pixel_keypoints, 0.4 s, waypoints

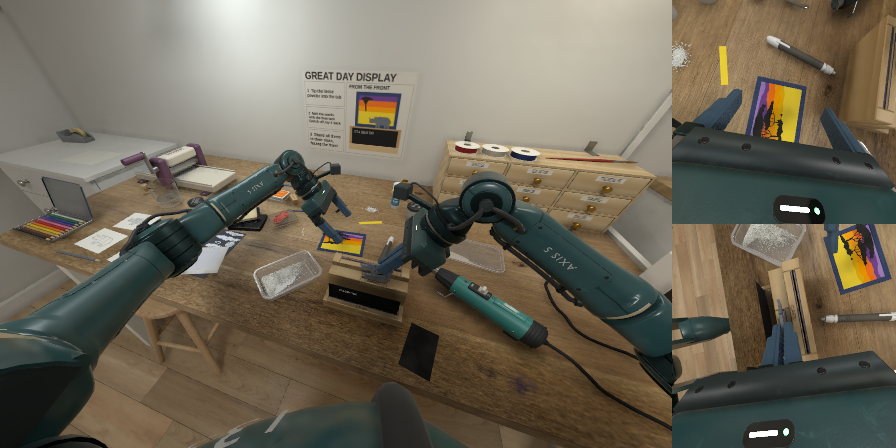R 96 82 440, -54 58 62, 30 -56 78, 3. L 18 3 616, 63 69 35, -23 60 -77, 110. Base. Camera 447, 0 -79 -61

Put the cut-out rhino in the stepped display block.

R594517498544568509545559498 L476452499500523500510480500 B500500500
